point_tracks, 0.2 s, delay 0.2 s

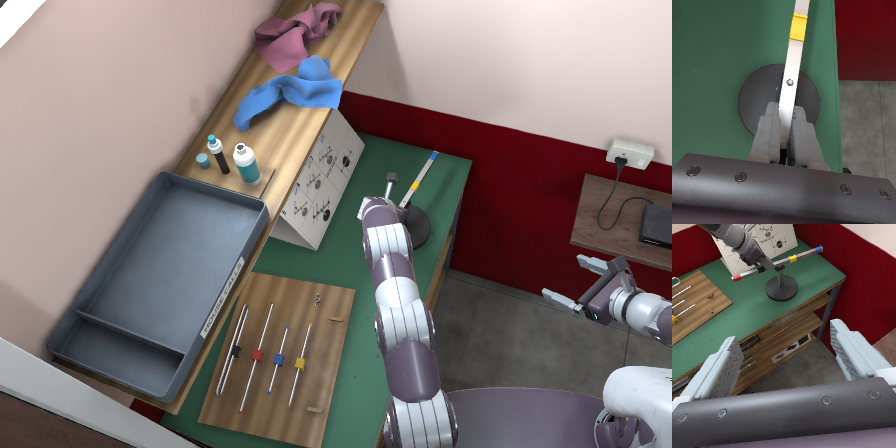R 462 110 1116, -43 -25 87, 75 -64 19, 94. L 171 -33 1544, 36 -2 93, 85 41 -33, 14. Base. Camera 1475, -9 -51 -86
0: (618.5, 300.3, 1.012)
1: (546.9, 296.8, 1.105)
2: (585.2, 259.4, 1.127)
10: (384.6, 210.8, 1.432)
11: (402.3, 213.4, 1.538)
12: (391.4, 208.5, 1.549)
base: (0.000, 0.000, 0.000)

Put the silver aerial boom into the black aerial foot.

0: (618.5, 300.4, 1.012)
1: (546.9, 296.8, 1.106)
2: (585.2, 259.5, 1.127)
10: (384.6, 213.0, 1.441)
11: (400.0, 214.4, 1.549)
12: (393.6, 211.5, 1.556)
